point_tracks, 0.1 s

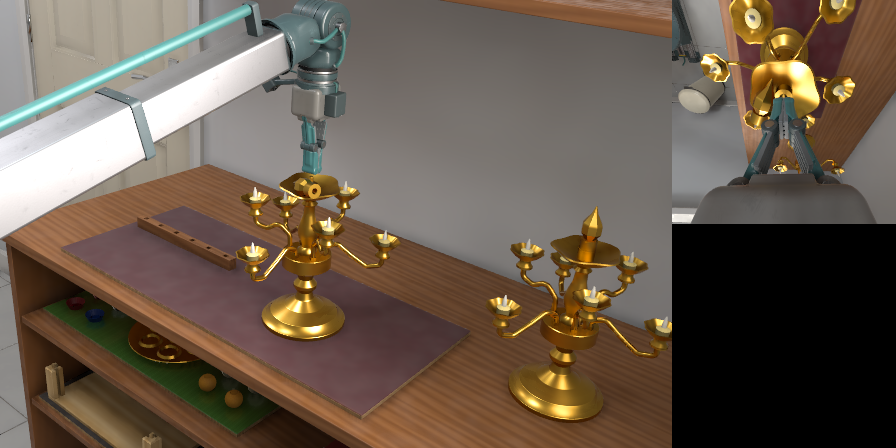R -39 -98 1234, -7 91 41, 53 -31 79, 0. Base. Camera 721, 7 -91 -41
0: (315.4, 91.5, 1.185)
1: (307.7, 164.8, 1.226)
2: (314.5, 161.7, 1.242)
base: (0.000, 0.000, 0.000)

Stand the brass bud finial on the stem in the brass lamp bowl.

0: (315.3, 91.5, 1.185)
1: (305.4, 163.7, 1.230)
2: (316.6, 162.7, 1.239)
